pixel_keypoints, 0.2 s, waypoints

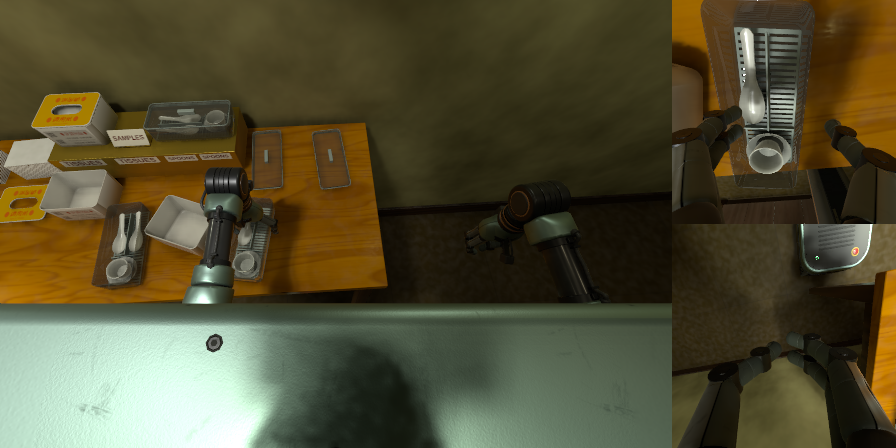R 361 57 730, 0 42 91, -100 -8 3, 5, tips 0 -11 145, 12 11 147, -12 11 147. L -226 13 818, 0 41 91, 100 9 -4, 92, tips 0 55 145, 12 -54 146, -12 -54 147. Base. Head 0 65. Camera 834, 0 -42 -91

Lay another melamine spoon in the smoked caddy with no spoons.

R666503500644533500638532500t500500500i500500500m500500500 L410480516443511514401506514t500500500i500500500m500500500 B500500500
